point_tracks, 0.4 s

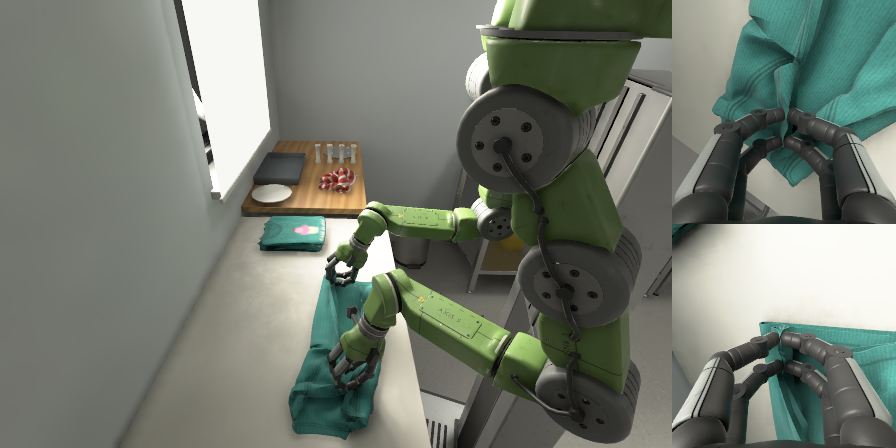R 0 168 1013, -42 72 55, 89 45 9, 0, tips 18 -10 144, 18 5 142, -18 7 143, -18 -8 144. L 17 343 724, -37 84 39, 88 17 44, 0, tips 19 9 144, 18 -6 142, -18 -8 144, -18 8 143. Base. Camera 711, 1 -85 -53
0: (352.3, 251.0, 0.947)
1: (332.2, 275.7, 1.012)
2: (337.9, 278.4, 1.014)
3: (0.018, -0.010, 0.144)
4: (0.018, 0.005, 0.142)
5: (-0.018, 0.007, 0.143)
6: (-0.018, -0.008, 0.144)
10: (364.2, 339.3, 0.676)
11: (346.5, 377.1, 0.728)
12: (338.6, 377.4, 0.719)
13: (0.019, 0.009, 0.144)
14: (0.018, -0.006, 0.142)
15: (-0.018, -0.008, 0.144)
16: (-0.018, 0.008, 0.143)
base: (0.000, 0.000, 0.000)

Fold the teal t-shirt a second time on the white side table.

0: (349.2, 250.7, 0.950)
1: (329.2, 275.2, 1.015)
2: (334.9, 278.0, 1.017)
3: (0.018, 0.013, 0.130)
4: (0.018, -0.025, 0.123)
5: (-0.018, -0.024, 0.122)
6: (-0.018, 0.025, 0.122)
10: (360.0, 338.1, 0.679)
11: (342.7, 375.8, 0.730)
12: (334.8, 376.1, 0.722)
13: (0.018, -0.014, 0.130)
14: (0.018, 0.023, 0.124)
15: (-0.018, 0.025, 0.122)
16: (-0.018, -0.025, 0.122)
base: (-0.006, 0.000, 0.000)
